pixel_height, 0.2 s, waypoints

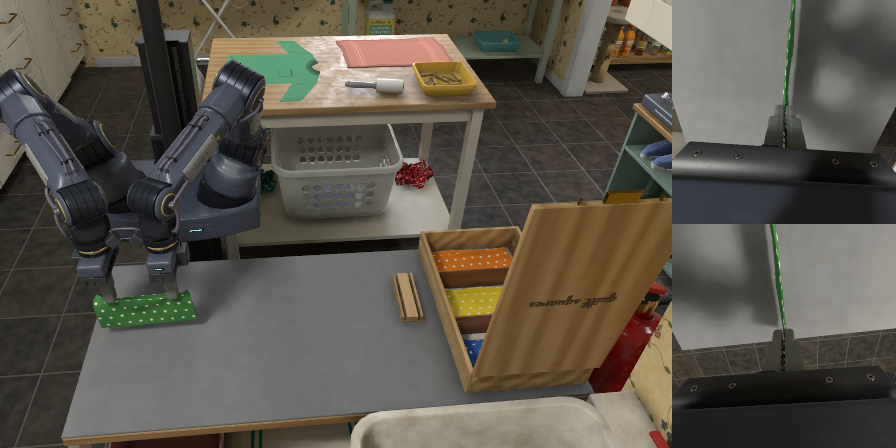R -441 830 803, 1 100 -5, 10 -5 -99, 2. L -318 829 815, 0 100 -5, -10 5 99, 2. Base. Camera 946, 1 62 78, 100 -2 0

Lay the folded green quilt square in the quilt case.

R116284145497499500498 L180281145497499500498 B500500500
